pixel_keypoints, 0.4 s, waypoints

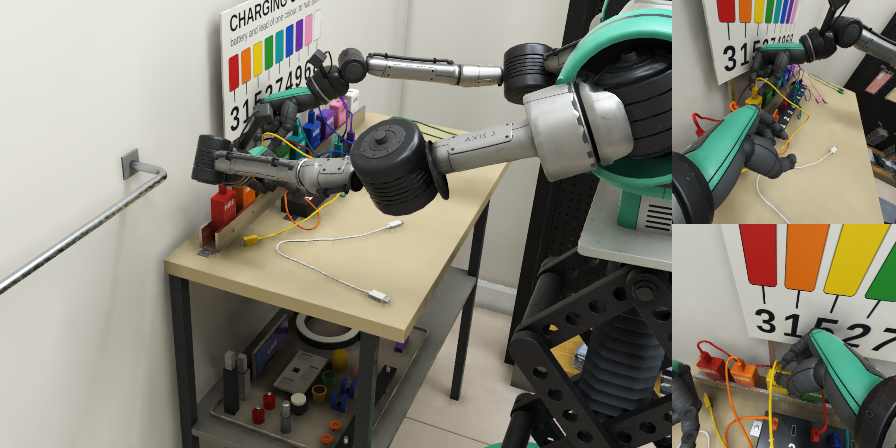R -134 -146 1499, -35 94 0, -86 -32 39, 1, tips 14 36 124, 16 58 126, 7 45 62, -10 43 55, -22 42 50. L -67 -67 1379, 72 47 52, 28 49 -83, 15, tips 15 -26 124, 15 -68 125, 6 -43 74, -10 -40 66, -21 -39 59. Base. Camera 744, 4 -87 -50

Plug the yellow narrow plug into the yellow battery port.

R451297501432387502425384500t503517494i503483493m500500500r500500500l500500500 L407388500463449498458434501t500500500i499500500m500500499r500500500l501500499 B500500500
